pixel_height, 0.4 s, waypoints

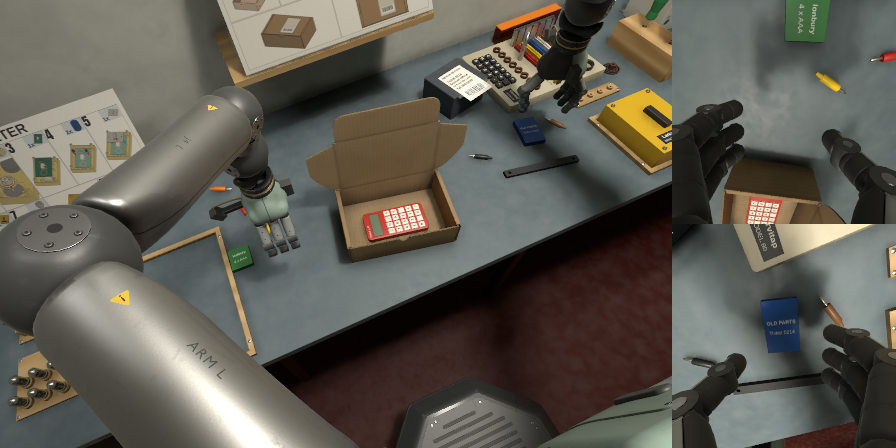R 408 663 689, 1 100 1, 99 -1 12, 70, tips 0 -45 145, 23 43 147, 0 43 147, -23 43 147. L -187 653 390, -1 100 2, -32 -2 95, 72, tips 0 45 145, 23 -45 147, 0 -45 147, -23 -45 147. Base. Camera 763, -9 85 51, 99 11 0

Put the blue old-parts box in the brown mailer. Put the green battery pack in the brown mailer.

R542102100500500500501t500500500i500500500m500500500r500500500 L229235102496494500504t500503500i500498499m500498499r500499500 B500500500
